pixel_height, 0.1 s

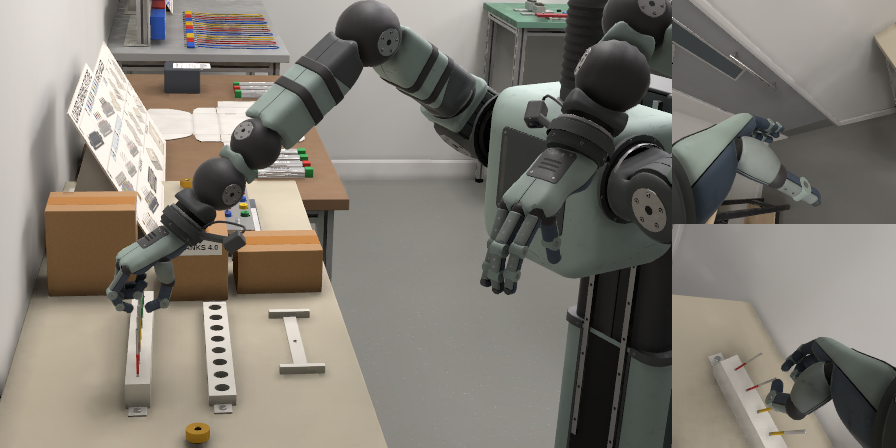R -238 608 1358, -11 99 -6, -89 -12 -43, 7, tips 14 25 91, 15 54 91, 5 36 62, -8 34 55. L 196 388 1008, 0 100 1, 72 -1 69, 81, tips 13 10 103, 18 -89 104, 3 -89 105, -11 -90 102. Base. Camera 718, 1 33 94, 100 -4 0

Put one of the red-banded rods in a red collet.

R137311110500500500501t500500500i500500500m500500500r500500500 L523265329 B500500500
